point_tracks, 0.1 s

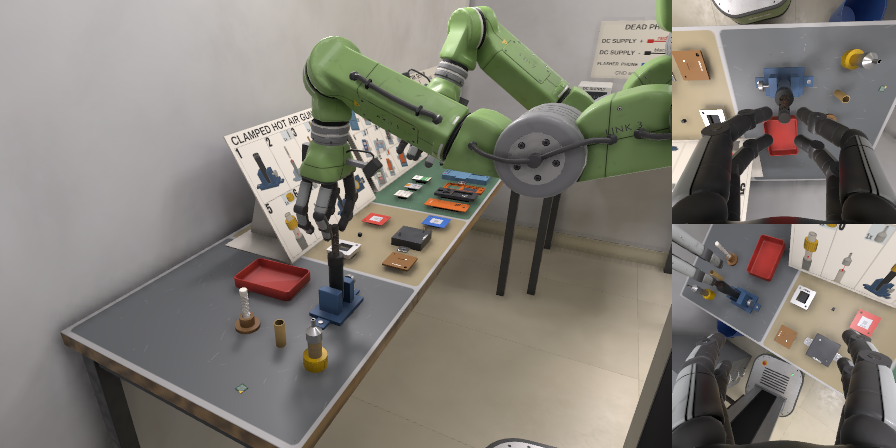R 157 -140 909, -39 90 21, 0 -22 97, 126, tips 18 -74 147, 18 74 147, -18 74 147, -18 -74 147. L -17 2 774, -5 88 46, -55 36 -75, 26, tips 19 21 146, 18 -21 146, -18 -21 147, -18 21 147. Base. Camera 492, -3 -91 -42
0: (439.9, 95.7, 0.885)
1: (420.0, 155.9, 0.838)
2: (407.8, 150.5, 0.981)
3: (0.018, -0.074, 0.147)
4: (0.018, 0.074, 0.147)
5: (-0.018, 0.074, 0.147)
6: (-0.018, -0.074, 0.147)
10: (328.1, 156.8, 0.719)
11: (317.2, 229.0, 0.757)
12: (332.4, 219.1, 0.792)
13: (0.019, 0.021, 0.146)
14: (0.018, -0.021, 0.146)
15: (-0.018, -0.021, 0.147)
16: (-0.018, 0.021, 0.147)
base: (0.000, 0.000, 0.000)

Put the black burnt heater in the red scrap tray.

0: (439.9, 95.7, 0.885)
1: (419.9, 155.9, 0.838)
2: (407.7, 150.5, 0.981)
10: (327.8, 156.9, 0.719)
11: (318.2, 228.3, 0.760)
12: (331.1, 220.0, 0.789)
13: (0.019, 0.017, 0.146)
14: (0.018, -0.017, 0.146)
15: (-0.018, -0.015, 0.147)
16: (-0.018, 0.016, 0.147)
